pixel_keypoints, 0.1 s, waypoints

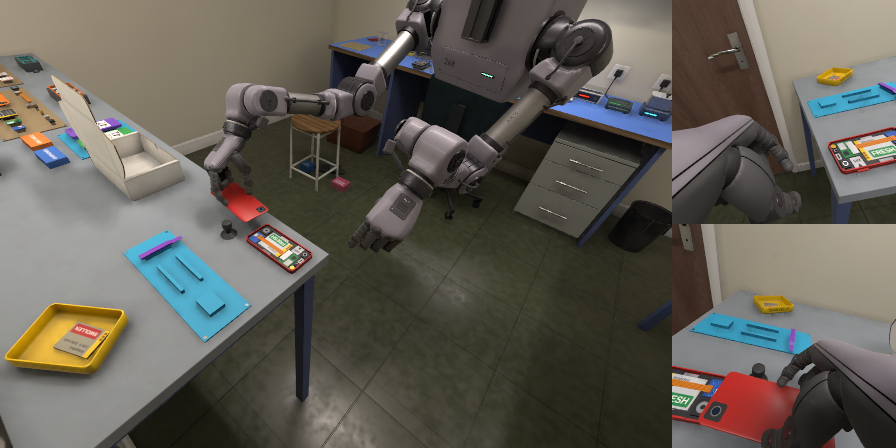R -242 -70 744, 20 88 43, -77 41 -49, 32, tips 14 14 124, 23 78 126, 5 44 65, -12 41 57, -27 38 53. L 49 31 620, -40 56 72, 46 -56 69, 12, tips 15 -27 124, 22 -66 125, 5 -43 75, -11 -40 66, -27 -38 59. Base. Camera 521, 8 -74 -67

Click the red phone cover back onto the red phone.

R391393461416465459402473468t502511499i499489498m500500498r500500499l500500499 L555468498526513502519531496t500501500i500500500m500500500r500500500l501500500 B500500500
